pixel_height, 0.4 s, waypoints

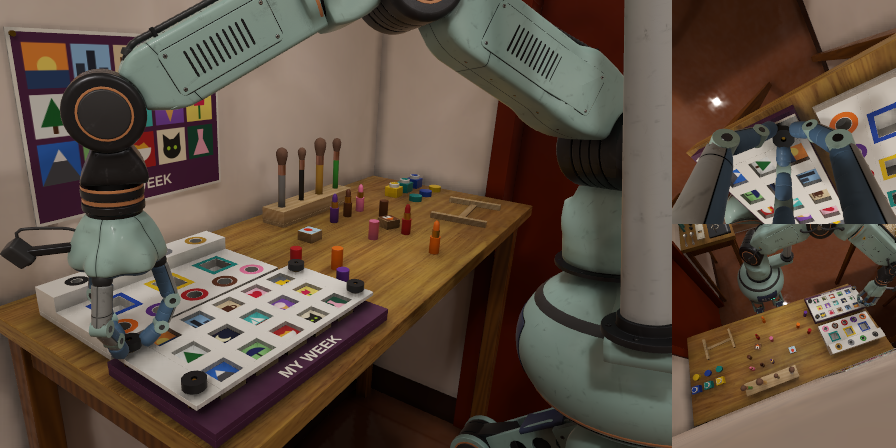R -222 315 495, -1 100 0, 6 0 100, 19, tips 0 -17 147, 14 7 146, -17 9 146. Base. Camera 370, 1 33 94, 100 -4 0

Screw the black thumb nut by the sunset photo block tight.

R128336055499595500485t500509496i487497494m508491495 B500500500
